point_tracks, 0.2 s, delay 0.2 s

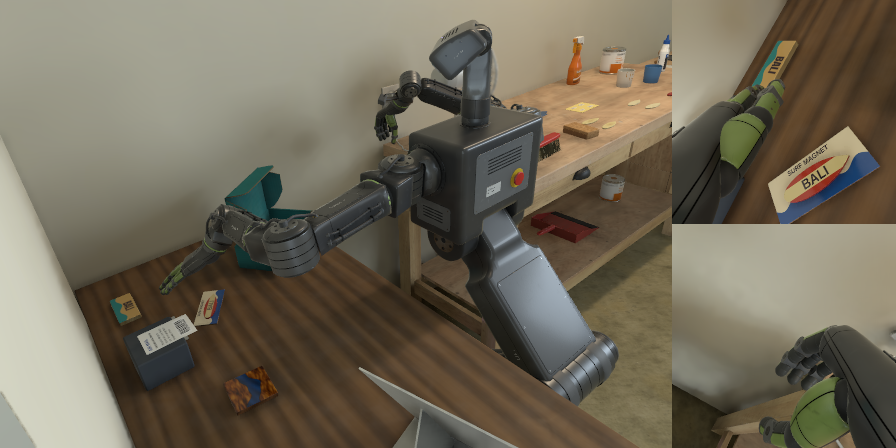R 178 -295 1643, 11 86 49, -59 -34 73, 43, tips 15 18 124, 21 75 125, 4 75 125, -13 76 122, -28 78 109. L -334 163 1222, 10 87 49, 99 -9 -5, 30, tips 55 -104 74, 27 -144 97, 4 -154 102, -17 -143 100, -40 -123 85. Base. Camera 778, -10 -87 -49
0: (384.6, 103.0, 1.584)
1: (392.7, 139.4, 1.620)
2: (380.5, 135.5, 1.666)
3: (0.015, 0.018, 0.124)
4: (0.021, 0.075, 0.125)
5: (0.004, 0.075, 0.125)
6: (-0.013, 0.076, 0.122)
7: (-0.028, 0.078, 0.109)
10: (193.3, 247.0, 1.164)
11: (214.4, 285.6, 1.221)
12: (195.4, 287.2, 1.224)
13: (0.055, -0.104, 0.074)
14: (0.027, -0.144, 0.097)
15: (0.004, -0.154, 0.102)
16: (-0.017, -0.143, 0.100)
17: (-0.040, -0.123, 0.085)
base: (0.000, 0.000, 0.000)

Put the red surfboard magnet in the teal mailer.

0: (384.7, 103.0, 1.584)
1: (392.7, 139.4, 1.620)
2: (380.6, 135.5, 1.666)
4: (0.021, 0.076, 0.125)
5: (0.004, 0.076, 0.125)
6: (-0.013, 0.077, 0.122)
10: (192.7, 246.2, 1.163)
11: (213.9, 284.5, 1.222)
12: (194.8, 286.8, 1.222)
13: (0.056, -0.104, 0.074)
14: (0.026, -0.144, 0.096)
15: (0.005, -0.153, 0.102)
16: (-0.018, -0.146, 0.097)
